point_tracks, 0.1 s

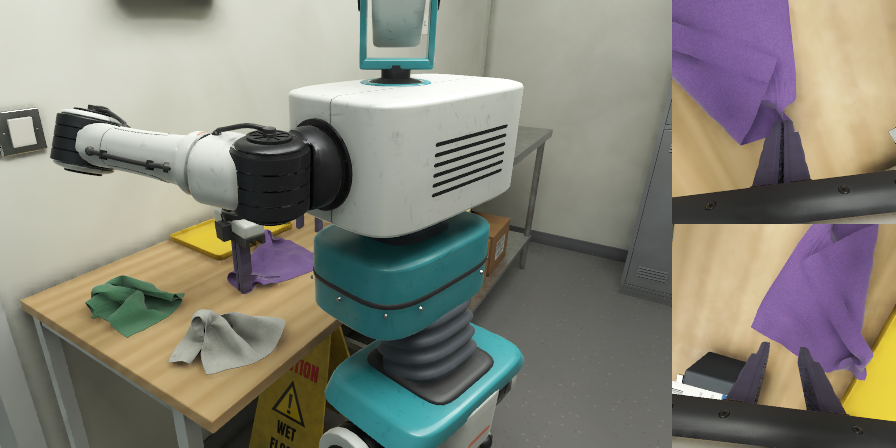R -65 1 1169, 0 92 39, -91 -16 39, 40. L -200 134 1044, 1 92 39, 64 30 -71, 2. Base. Camera 536, -1 -92 -38
0: (307.3, 176.4, 1.122)
1: (319.4, 225.5, 1.157)
2: (297.7, 221.5, 1.180)
10: (238.7, 234.1, 0.997)
11: (246.0, 286.2, 1.036)
12: (240.9, 282.4, 1.052)
base: (0.000, 0.000, 0.000)

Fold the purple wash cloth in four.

0: (312.7, 179.1, 1.115)
1: (325.2, 228.3, 1.151)
2: (302.9, 224.8, 1.172)
10: (238.6, 235.6, 0.997)
11: (245.9, 287.7, 1.036)
12: (240.9, 284.0, 1.051)
